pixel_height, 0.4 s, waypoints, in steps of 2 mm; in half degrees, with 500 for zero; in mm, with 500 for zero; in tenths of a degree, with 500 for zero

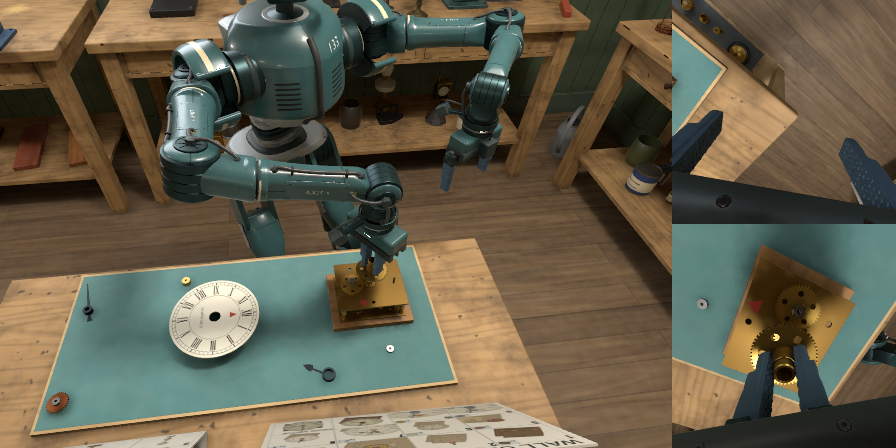R 78 692 540, -1 100 0, -70 -1 71, 20. L 294 640 754, 0 100 0, 81 0 58, 110. Base. Camera 1632, 1 73 68, 100 -1 0

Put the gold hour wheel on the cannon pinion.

R371267463500500500480 L463174496 B500500500
